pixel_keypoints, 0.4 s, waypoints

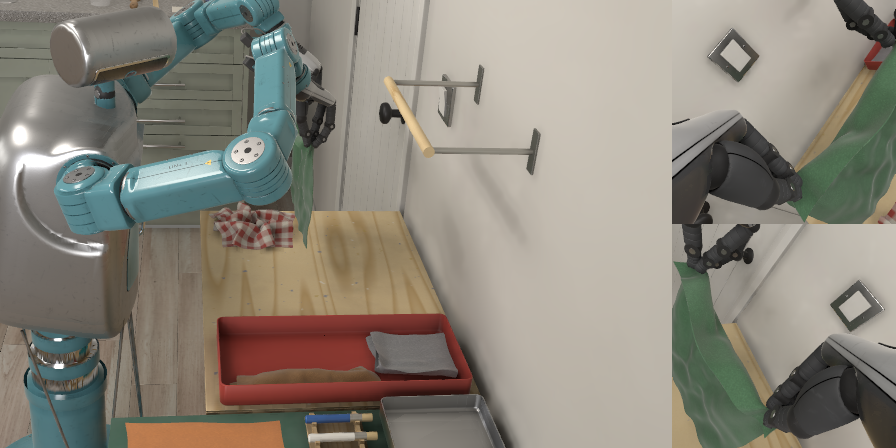R -46 -167 1833, -8 88 47, 82 -21 53, 0, tips 14 37 125, 19 49 125, 4 48 126. L -76 -260 2007, -8 88 46, -98 -14 11, 0, tips 13 -40 125, 19 -47 124, 5 -50 125. Base. Camera 1019, 8 -88 -46

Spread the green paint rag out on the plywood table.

R466294495457382495466380495t503523491i500484493m501493496 L454244497446324497455326497t504476490i500512494m500508496 B500500500
